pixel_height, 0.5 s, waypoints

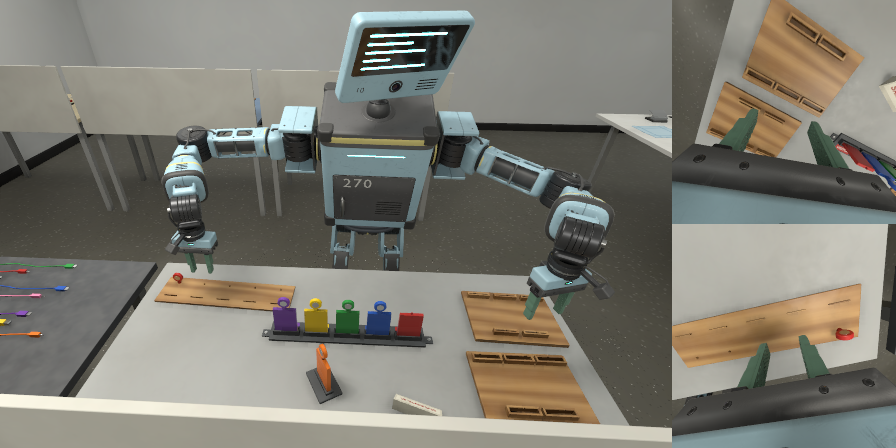R -395 704 823, 0 100 0, -100 0 8, 42. L 486 620 584, 0 100 0, -98 0 -22, 70. Base. Camera 816, 0 55 83, 100 -1 0

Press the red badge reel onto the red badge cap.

R174267071500501500500 L543309195500500500500 B500500500
